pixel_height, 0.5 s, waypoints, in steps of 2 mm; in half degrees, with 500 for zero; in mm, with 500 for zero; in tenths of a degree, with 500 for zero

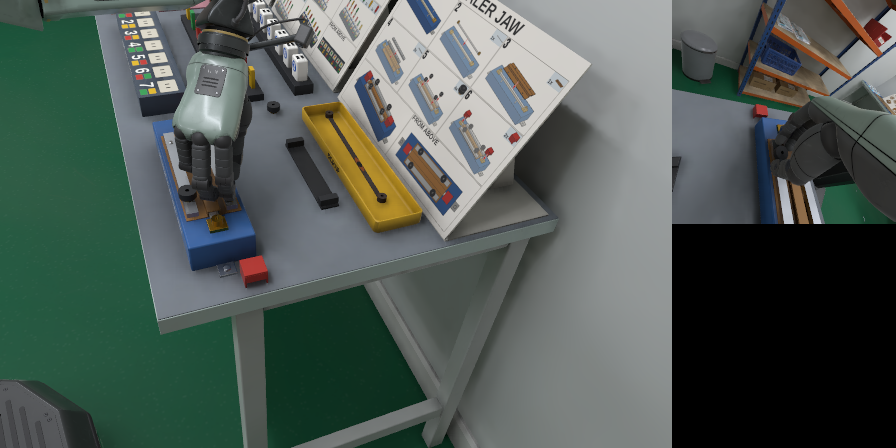R -118 485 604, 0 100 0, -20 0 -98, 26, tips 19 34 149, 31 79 150, 8 79 150, -13 49 79. Base. Camera 1361, 5 68 73, 100 -7 0

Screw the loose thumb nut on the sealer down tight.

R225179438500411500499t500500500i500500500m500500500r500500501 B500500500
